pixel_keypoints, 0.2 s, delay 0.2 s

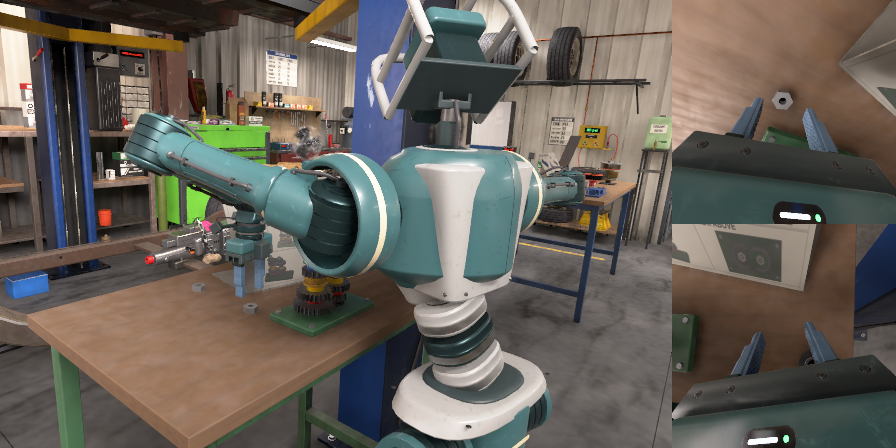R 168 63 1333, -56 72 42, 41 -20 89, 56. L -198 145 1071, -4 97 23, 48 -18 86, 57. Base. Camera 1305, 4 -97 -22

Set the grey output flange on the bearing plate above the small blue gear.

R602499512571547515579538513 L414517500424585500403600500
